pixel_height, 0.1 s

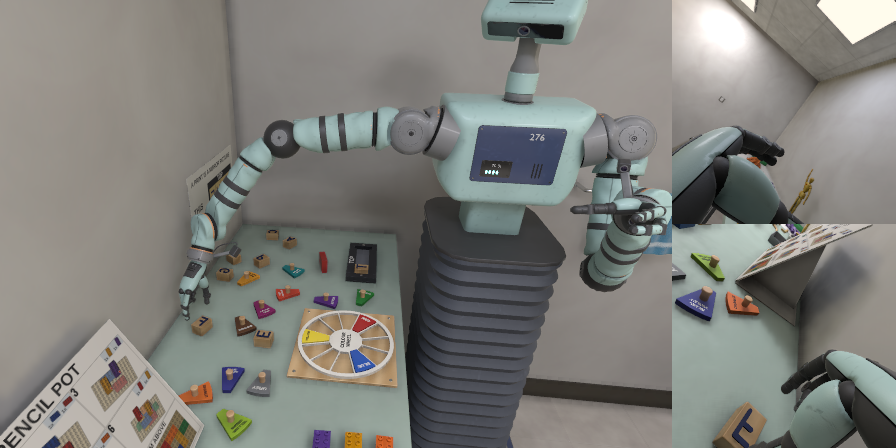R -326 640 834, 5 100 -2, -42 1 -91, 38, tips 13 5 104, 13 74 106, 6 36 62. L 386 231 530, -98 -4 -22, -22 24 95, 81, tips 13 10 103, 18 -89 104, 3 -89 105. Base. Camera 710, 1 43 90, 100 -3 0

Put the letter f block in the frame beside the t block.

R196307071t500500500i500500500m500500500 L605215480 B500500500
